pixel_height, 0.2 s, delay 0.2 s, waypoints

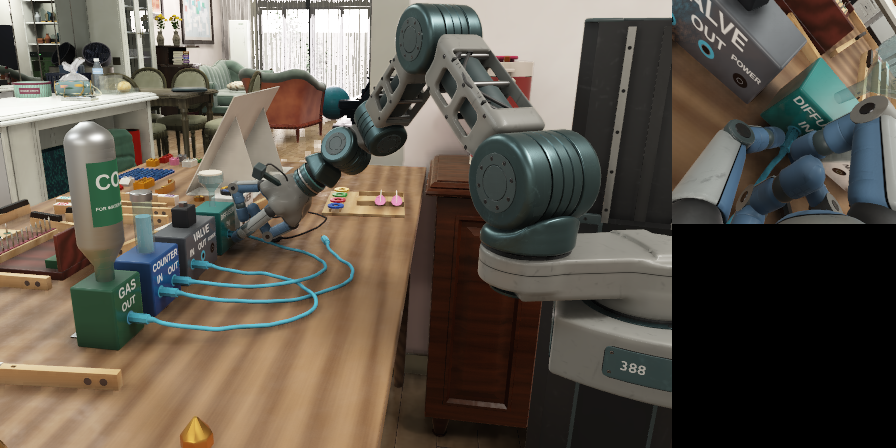R -179 344 1063, -76 63 14, 18 0 98, 13, tips 0 -12 157, 21 0 125, 0 20 161, 24 0 98. Base. Camera 380, 0 29 96, 100 0 0

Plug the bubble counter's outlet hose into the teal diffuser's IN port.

R241232036501500500506t500499500i500500500m500504497r500500499 B500500500
